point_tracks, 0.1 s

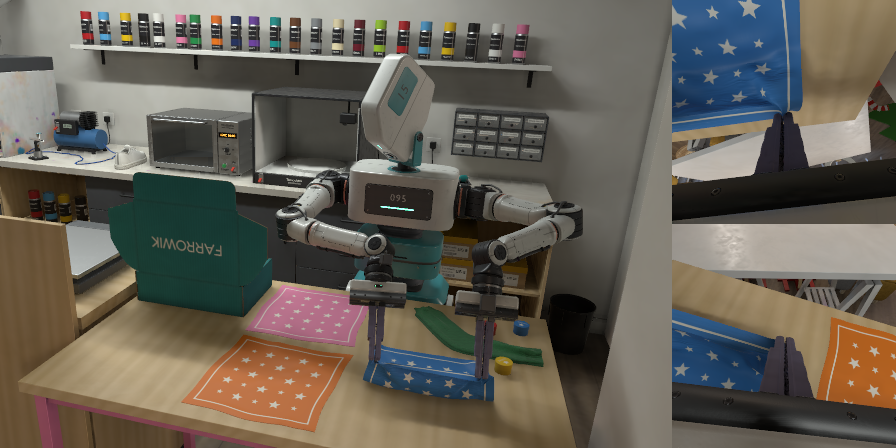R 85 287 1195, -8 87 -48, -100 -7 5, 2. L 307 313 1140, -15 95 -29, 98 9 -19, 2. Base. Camera 747, 4 -95 -32
0: (376.2, 301.7, 1.252)
1: (378.7, 353.4, 1.194)
2: (368.7, 352.6, 1.195)
10: (484.4, 314.9, 1.175)
11: (486.0, 372.4, 1.138)
12: (475.2, 370.9, 1.142)
base: (0.000, 0.000, 0.000)

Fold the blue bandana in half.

0: (377.9, 293.9, 1.266)
1: (379.9, 344.9, 1.209)
2: (370.9, 344.1, 1.210)
10: (485.5, 306.4, 1.191)
11: (486.5, 362.7, 1.154)
12: (476.9, 361.4, 1.157)
